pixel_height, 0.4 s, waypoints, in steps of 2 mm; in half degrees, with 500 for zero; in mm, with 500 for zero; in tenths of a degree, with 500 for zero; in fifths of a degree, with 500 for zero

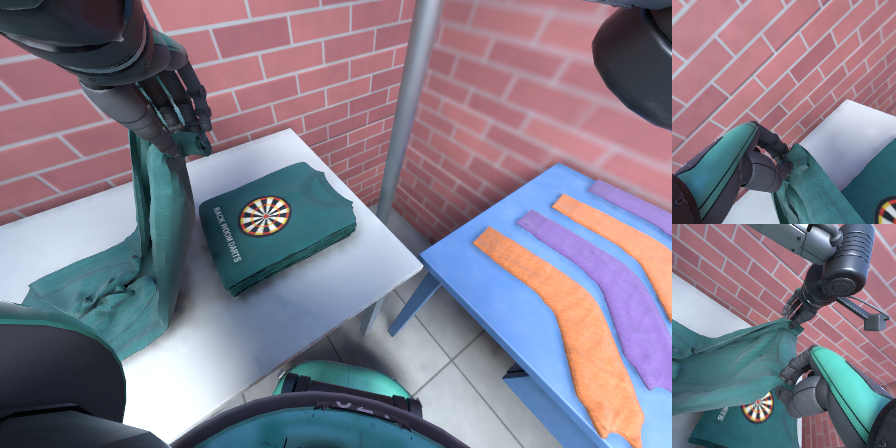R -195 150 231, -8 99 14, -47 -17 87, 0, tips 17 45 121, 20 60 126, 5 58 125, -13 52 122, -28 53 109. L -309 152 407, -6 99 15, 37 16 -92, 1, tips 17 -45 122, 21 -63 127, 5 -59 126, -13 -52 122, -28 -53 109. Base. Head 10 45. Camera 1273, -2 80 60, 100 2 0

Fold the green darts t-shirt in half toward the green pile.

R202142559501501500500t504533479i500472488m500488494r500500500l500501500 L173084559501498500499t504466478i498529488m500515492r500500499l500499500 B500500499
